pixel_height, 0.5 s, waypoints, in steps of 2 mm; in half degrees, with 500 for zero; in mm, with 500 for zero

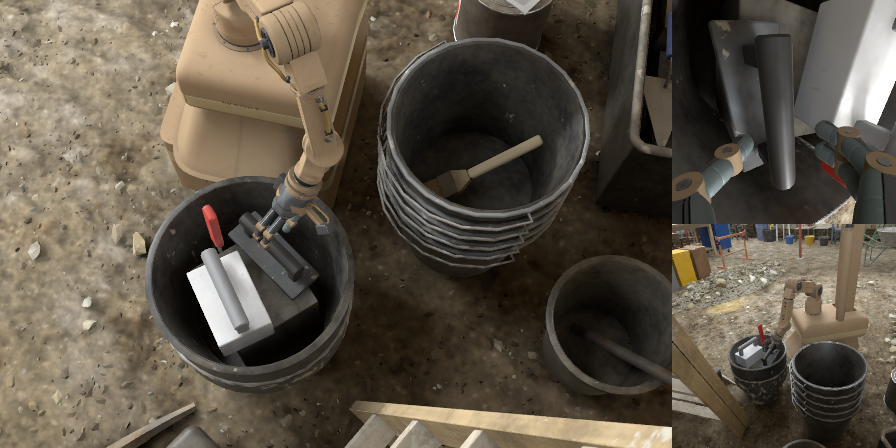R -119 1451 562, -39 86 -32, -62 -50 -60, 47, tips 0 -31 122, 10 30 123, -10 30 123. Camera 1817, -1 93 37, 100 1 0

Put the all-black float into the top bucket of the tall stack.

R270243168499500499460t500527493i500477496m500477496
